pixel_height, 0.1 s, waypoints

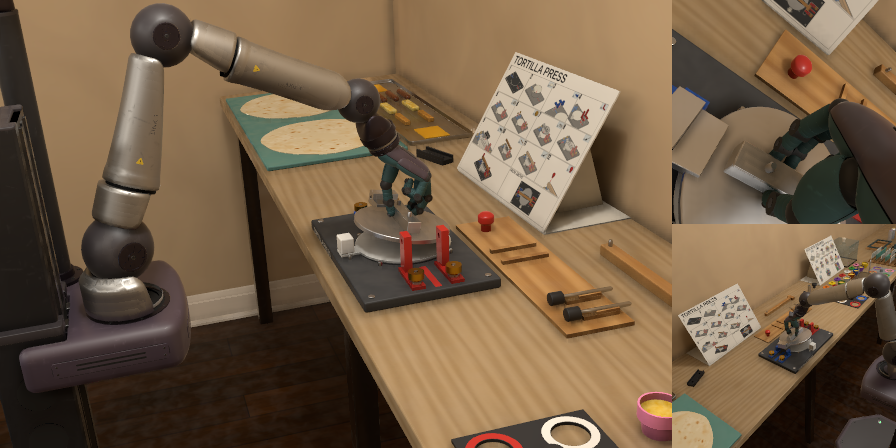R 83 596 1472, -17 99 -3, 96 17 23, 20, tips 15 27 124, 24 62 126, 7 63 126, -10 43 56, -22 42 51. Base. Camera 682, -3 39 92, 100 7 0

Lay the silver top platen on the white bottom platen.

R401211080499500503485t503526491i497485495m499489495r501499500l501499500 B500501500
